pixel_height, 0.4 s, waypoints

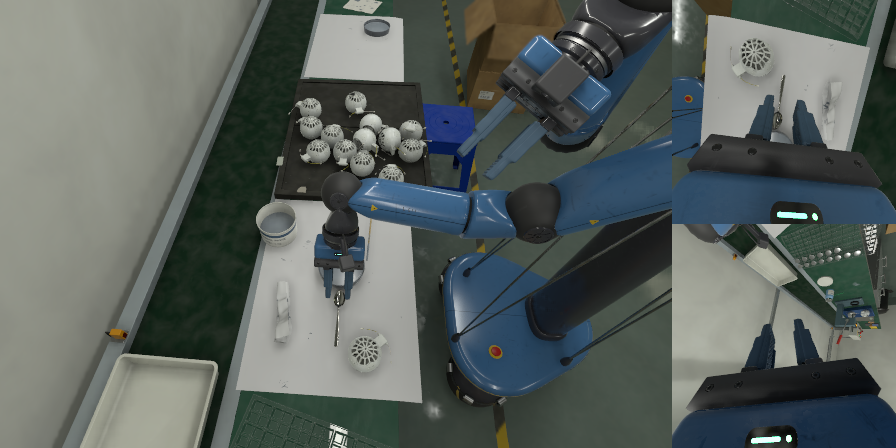R 164 295 301, -64 64 -42, 72 32 -62, 29. L 0 694 323, -3 91 -42, -100 0 8, 29. Camera 847, -1 82 58, 100 1 0

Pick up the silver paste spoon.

R462197482 L337308067
